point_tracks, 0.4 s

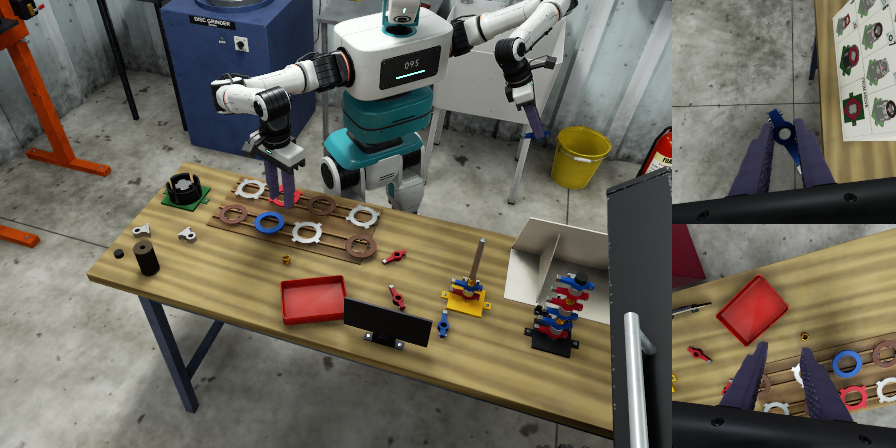R -130 -62 1278, 0 72 70, -74 -47 48, 40. L 567 -262 1493, 49 69 54, -21 69 -70, 25. Base. Camera 1186, 0 -71 -70
0: (276.8, 156.9, 1.194)
1: (289.6, 202.7, 1.264)
2: (272.3, 191.5, 1.293)
10: (524.8, 94.3, 1.429)
11: (538.0, 134.0, 1.477)
12: (537.0, 124.9, 1.509)
base: (0.000, 0.000, 0.000)

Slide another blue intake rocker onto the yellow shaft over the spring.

0: (276.9, 156.7, 1.195)
1: (289.6, 202.5, 1.264)
2: (272.3, 191.3, 1.293)
10: (524.7, 94.0, 1.429)
11: (537.6, 131.2, 1.486)
12: (537.2, 127.1, 1.500)
base: (-0.003, 0.000, -0.233)
